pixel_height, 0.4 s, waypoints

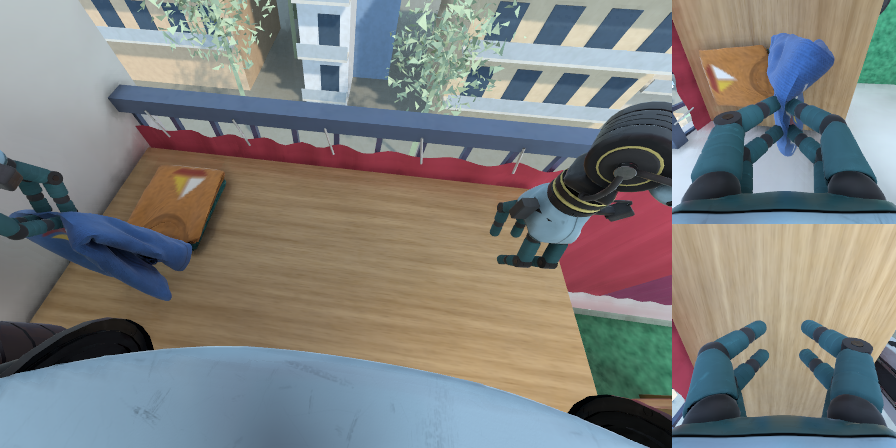R 298 415 198, 0 100 0, -5 0 -100, 35, tips 18 -26 131, 19 26 131, -19 26 131, -19 -26 131. L -385 306 191, 2 99 15, -15 15 -98, 0, tips 17 6 131, 19 -10 131, -19 -8 130, -19 9 132. Base. Head 8 60. Camera 562, 0 87 50, 100 0 0

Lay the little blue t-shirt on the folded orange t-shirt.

R510243147500500500501t500499500i500500500m500501500r500500500 L038214253500494500500t501473483i500537474m500534475r500462471 B500500500
